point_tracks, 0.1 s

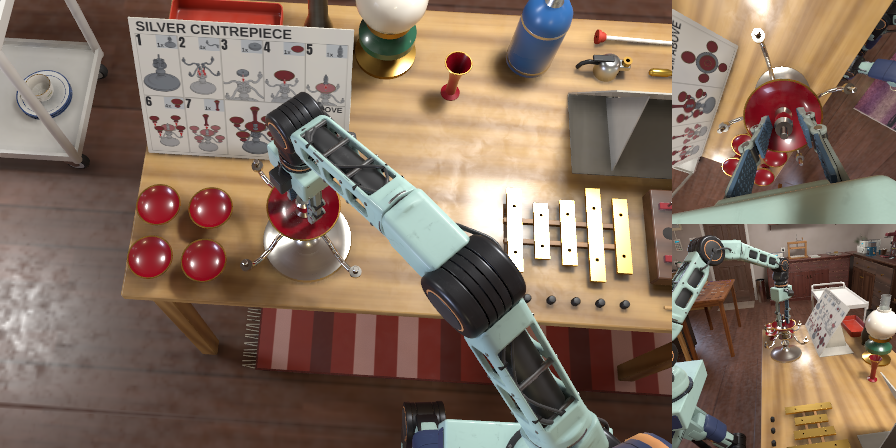R -56 -39 1268, 0 37 93, 63 72 -28, 46. Base. Camera 1381, 1 -35 -94
0: (300.5, 171.5, 1.156)
1: (292.0, 187.7, 1.277)
2: (314.9, 214.5, 1.258)
base: (0.000, 0.000, 0.000)

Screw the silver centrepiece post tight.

0: (299.8, 171.0, 1.154)
1: (291.3, 187.2, 1.275)
2: (314.4, 214.1, 1.256)
